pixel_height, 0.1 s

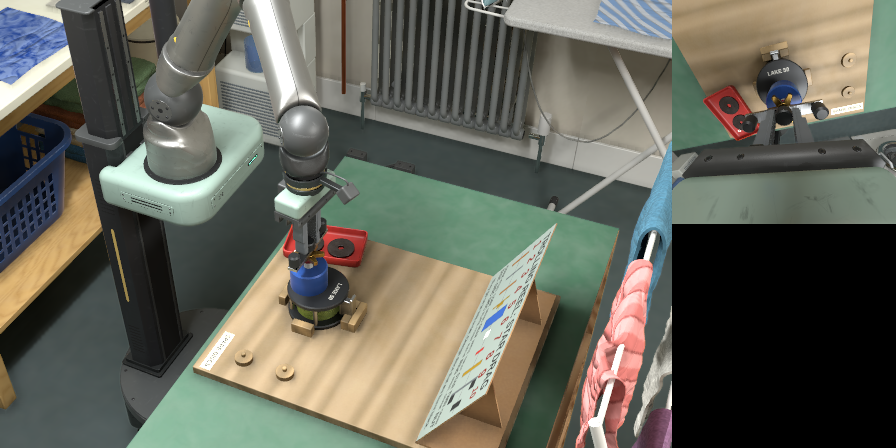R -56 1017 1142, 0 100 0, -54 0 -84, 24. Camera 1190, -1 65 76, 100 1 0

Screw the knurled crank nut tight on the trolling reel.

R306240173500500500476
